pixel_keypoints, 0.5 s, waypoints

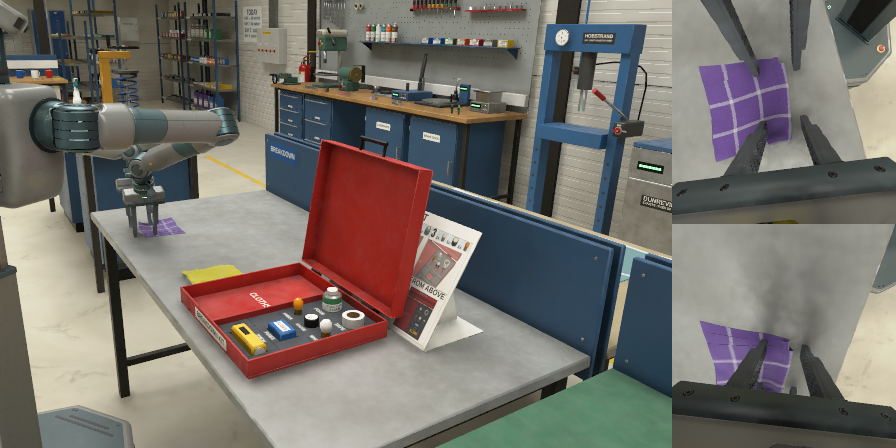R -665 27 2065, -13 85 51, -89 12 -43, 55. L -710 -3 2152, 11 99 5, -90 12 -42, 55. Base. Camera 1513, 2 -95 -31

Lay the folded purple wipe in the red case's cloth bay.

R310467501320509499301512502 L301449500296500501315496499 B500500500
